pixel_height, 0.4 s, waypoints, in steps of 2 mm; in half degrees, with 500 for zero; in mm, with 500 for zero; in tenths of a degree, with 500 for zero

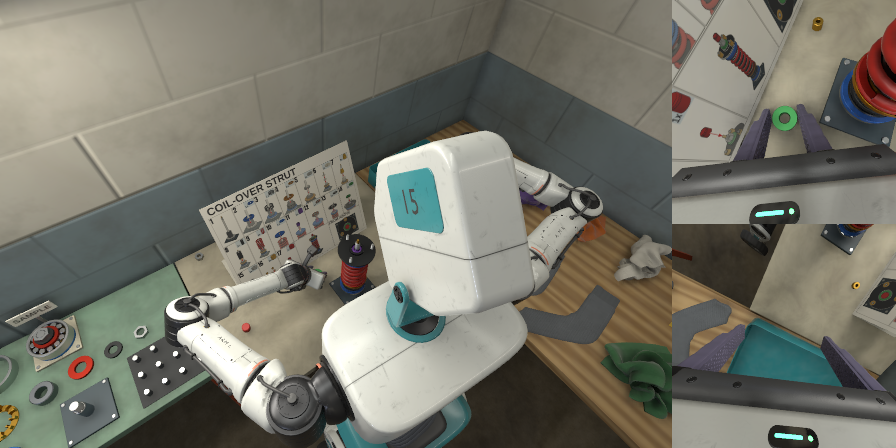R 345 828 683, 0 100 0, -81 0 58, 128. L -45 1058 592, 25 82 51, 90 0 -43, 43. Base. Camera 1856, 2 80 61, 100 -2 0

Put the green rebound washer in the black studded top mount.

L316270402500501500487
